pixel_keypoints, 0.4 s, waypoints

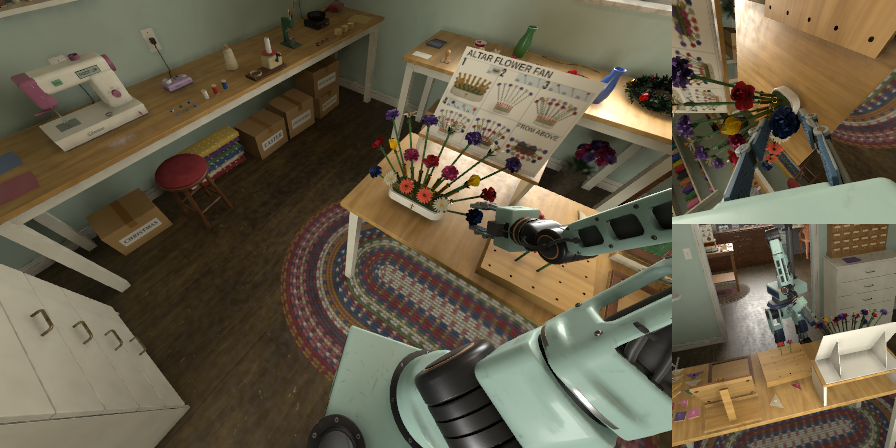R 409 -19 715, -1 -19 98, 5 98 19, 51. Base. Camera 787, 0 -57 -82

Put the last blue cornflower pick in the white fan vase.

R663500524637472522636503519 B500500500
